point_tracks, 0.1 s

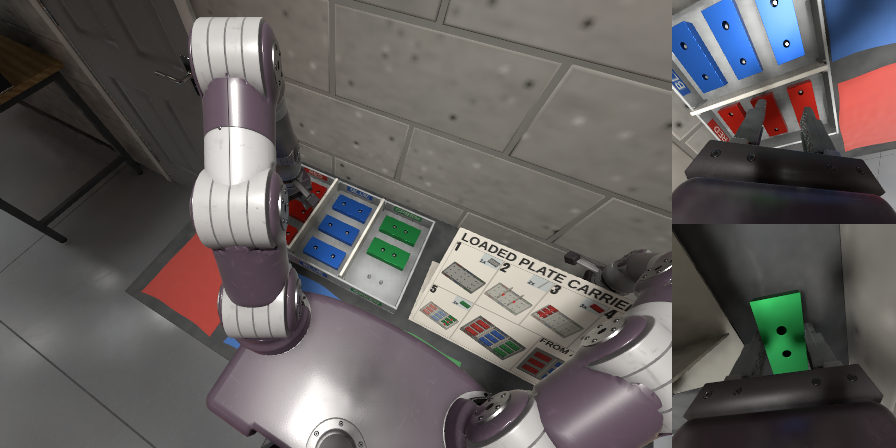R 632 204 807, 0 50 86, 60 -69 40, 54. L -110 -43 806, 0 50 87, -85 45 -26, 50. Base. Camera 819, 0 -51 -86
0: (603.6, 284.0, 0.704)
1: (565.2, 309.5, 0.793)
2: (573.0, 287.9, 0.822)
10: (287.7, 179.2, 0.702)
11: (282.4, 212.8, 0.797)
12: (305.4, 201.5, 0.815)
base: (0.000, 0.000, 0.000)

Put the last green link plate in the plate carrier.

0: (605.0, 283.9, 0.700)
1: (566.8, 308.1, 0.791)
2: (573.5, 289.3, 0.816)
